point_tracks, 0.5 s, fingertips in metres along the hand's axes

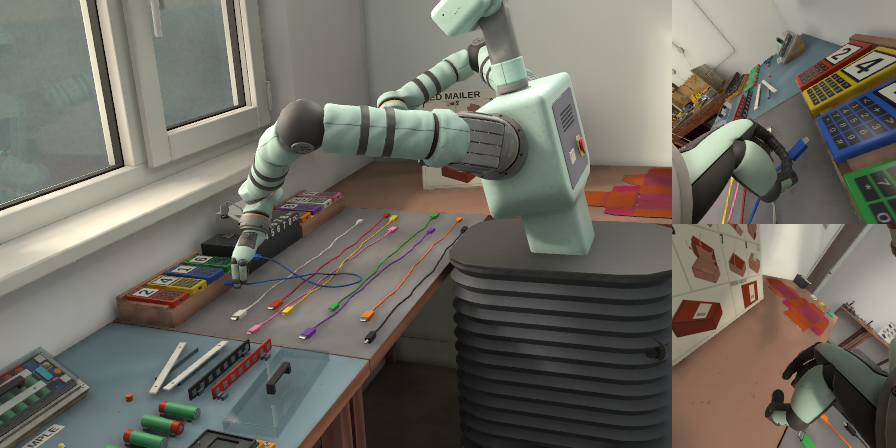R 266 -153 1980, 12 88 46, 96 1 -27, 9, tips 14 24 90, 15 55 92, 5 37 62. L -193 128 1479, -7 94 33, 12 -32 94, 0, tips 15 -34 90, 16 -44 91, 6 -37 53. Base. Camera 573, -8 -95 -30
0: (430.2, 124.9, 1.925)
1: (427.5, 166.6, 1.984)
2: (438.3, 166.5, 1.976)
3 thumb: (0.014, 0.024, 0.090)
4 index: (0.015, 0.055, 0.092)
5 middle: (0.005, 0.037, 0.062)
10: (241.6, 230.7, 1.439)
11: (241.1, 284.1, 1.488)
12: (238.7, 288.1, 1.469)
13 thumb: (0.015, -0.034, 0.090)
14 index: (0.016, -0.044, 0.091)
15 middle: (0.006, -0.037, 0.053)
base: (0.000, 0.000, 0.000)

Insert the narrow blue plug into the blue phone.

0: (430.2, 125.0, 1.925)
1: (427.5, 166.7, 1.984)
2: (438.2, 166.5, 1.976)
3 thumb: (0.015, 0.024, 0.090)
10: (235.3, 225.4, 1.434)
11: (239.1, 279.3, 1.483)
12: (234.4, 283.1, 1.465)
13 thumb: (0.017, -0.048, 0.081)
14 index: (0.020, -0.029, 0.082)
15 middle: (0.006, -0.038, 0.051)
